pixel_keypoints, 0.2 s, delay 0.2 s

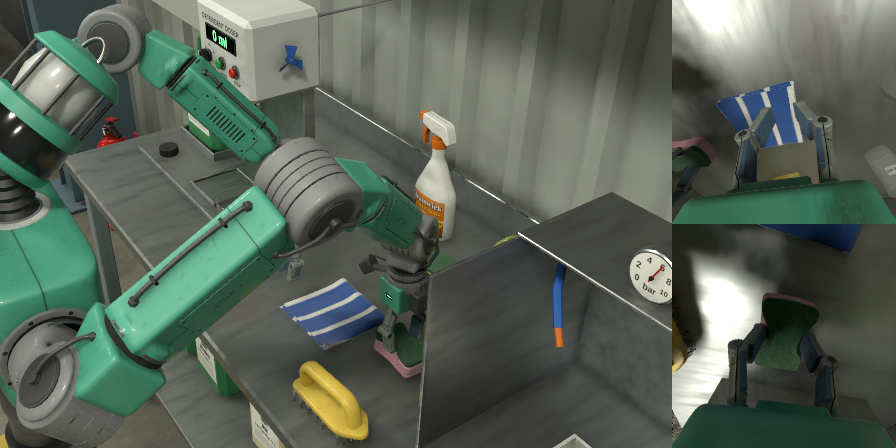R 114 196 1330, 0 84 54, 82 -31 48, 44. L -88 84 1429, -1 84 55, -55 -46 70, 26. Base. Camera 950, 0 -84 -55

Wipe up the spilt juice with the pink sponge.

R574606508557697509583677506 L454509512449580511462599511 B500500500
